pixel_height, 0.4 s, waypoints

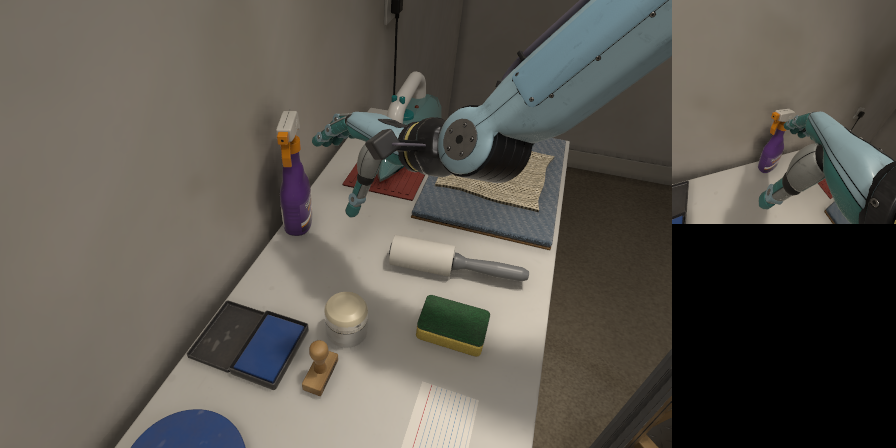R -10 402 576, -51 84 20, -35 -41 84, 96, tips 15 -13 123, 21 106 124, 4 107 125, -13 107 122, -28 104 102. Camera 608, -2 65 76, 100 3 0

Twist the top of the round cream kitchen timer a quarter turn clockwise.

R341200187514469477500t500500499i500500500m500500500r500499500l500501500
